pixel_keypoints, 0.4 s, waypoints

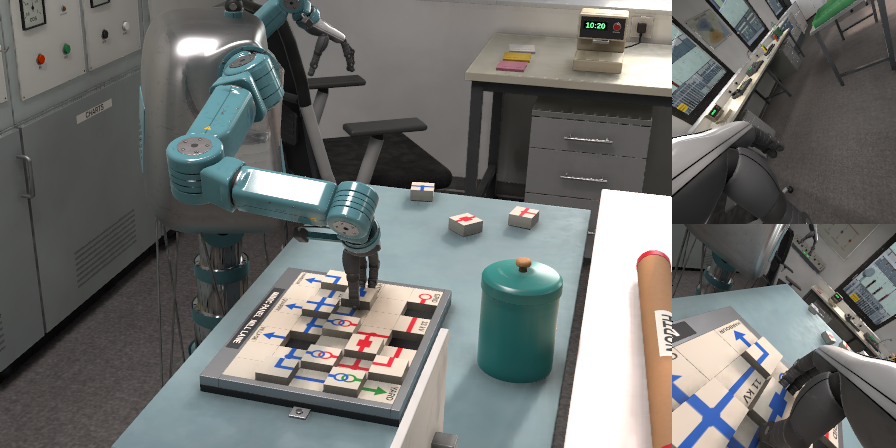R 41 117 1639, 0 92 39, 28 -37 88, 44, tips 15 16 124, 21 75 125, 4 75 126. L -12 -405 2523, -1 92 39, -88 18 -44, 96, tips 15 12 123, 21 -106 124, 4 -106 125. Base. Camera 789, 1 -92 -39

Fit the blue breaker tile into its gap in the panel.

R524491497517602495528576499t500496500i500504500m500504500 L495200500 B500500500
